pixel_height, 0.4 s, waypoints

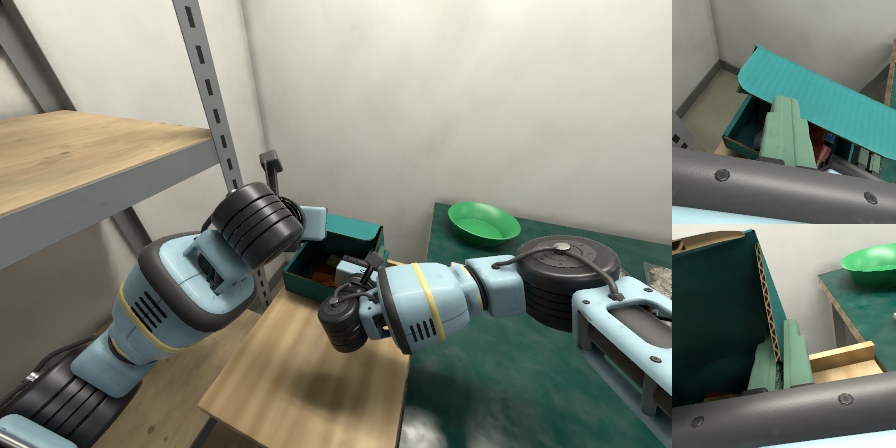R 98 382 419, 41 8 91, 91 2 -41, 3. L -62 267 383, 9 54 84, 99 0 -11, 0. Base. Head -8 36. Camera 525, 0 59 81, 100 0 0

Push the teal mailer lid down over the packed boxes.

R373249141499499500501 L313200264485501502500 B500500500
